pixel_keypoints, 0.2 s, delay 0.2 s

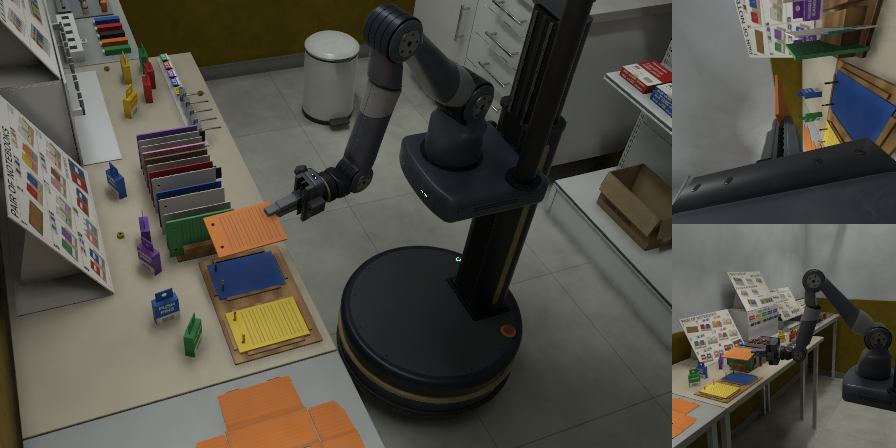R -139 -24 1543, -80 40 -44, -13 60 79, 4. Base. Camera 1182, 7 -73 -68

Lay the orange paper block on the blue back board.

R481490524436515525436525520 B500500500
